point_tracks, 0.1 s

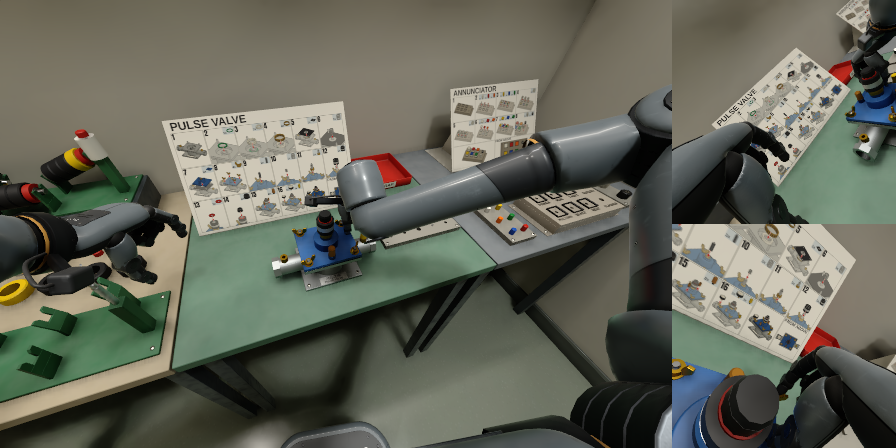R 29 -4 614, 1 70 71, 3 -71 70, 19, tips 17 22 123, 26 72 125, 6 44 75, -13 40 67. L -290 47 399, 3 56 83, -10 83 -55, 46, tips 17 -4 124, 27 -89 125, 6 -44 75, -13 -40 66. Base. Head -8 45. Camera 534, 0 -71 -71
0: (347.9, 182.9, 0.529)
1: (346.4, 226.9, 0.600)
2: (346.4, 216.1, 0.628)
3: (0.017, 0.022, 0.123)
4: (0.026, 0.072, 0.125)
5: (0.006, 0.044, 0.075)
6: (-0.013, 0.040, 0.067)
10: (101.0, 206.8, 0.300)
11: (150.8, 269.5, 0.381)
12: (170.8, 234.0, 0.417)
13: (0.017, -0.004, 0.124)
14: (0.027, -0.089, 0.125)
15: (0.006, -0.044, 0.075)
16: (-0.013, -0.040, 0.066)
base: (0.000, 0.000, 0.000)
head: (-0.139, 0.785)

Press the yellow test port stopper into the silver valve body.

0: (350.4, 185.7, 0.521)
1: (348.6, 229.8, 0.593)
2: (348.4, 219.1, 0.620)
3: (0.017, 0.023, 0.123)
4: (0.025, 0.071, 0.125)
5: (0.006, 0.044, 0.076)
6: (-0.013, 0.041, 0.067)
10: (100.8, 207.0, 0.299)
11: (150.7, 269.7, 0.380)
12: (170.8, 234.1, 0.417)
13: (0.017, -0.003, 0.124)
14: (0.028, -0.089, 0.125)
base: (0.000, 0.000, 0.001)
head: (-0.140, 0.785)
